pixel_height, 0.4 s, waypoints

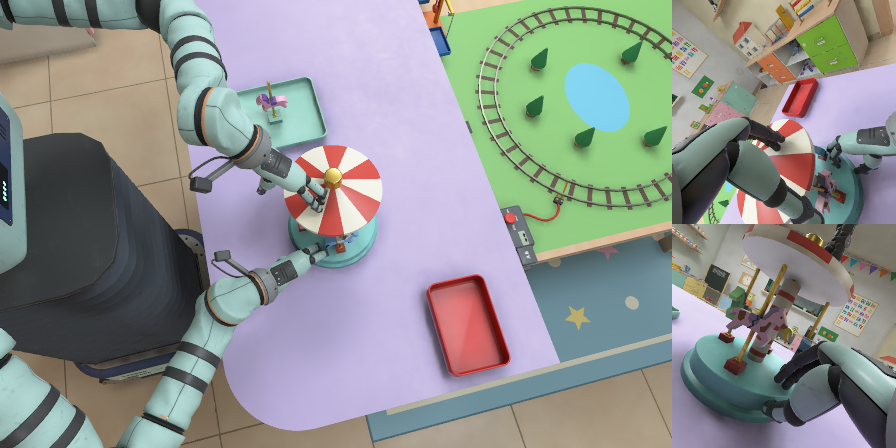R -44 898 278, 30 82 48, 86 -46 23, 23, tips 13 22 105, 18 57 105, 4 58 106. L -67 726 318, 1 100 0, -96 1 26, 81, tips 12 11 103, 18 -87 105, 6 -82 105. Base. Camera 934, 1 94 35, 100 -1 0

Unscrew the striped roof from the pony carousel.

R309254027500500503496t499500500i500500500m500492499 L325182200500500502500t500500500i500498499m499486499 B500500500
